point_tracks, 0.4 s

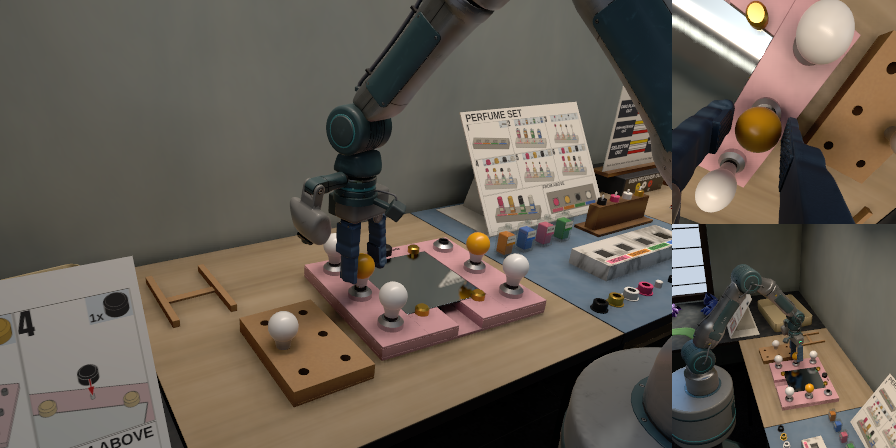R 25 83 912, -4 92 39, -71 25 -66, 54. Base. Camera 514, 4 -92 -39
0: (353.7, 206.0, 0.865)
1: (364.9, 265.8, 0.936)
2: (334.3, 279.5, 0.887)
base: (0.000, 0.000, 0.000)

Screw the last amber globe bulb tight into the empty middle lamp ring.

0: (368.8, 207.8, 0.860)
1: (358.8, 264.4, 0.940)
2: (370.2, 285.6, 0.873)
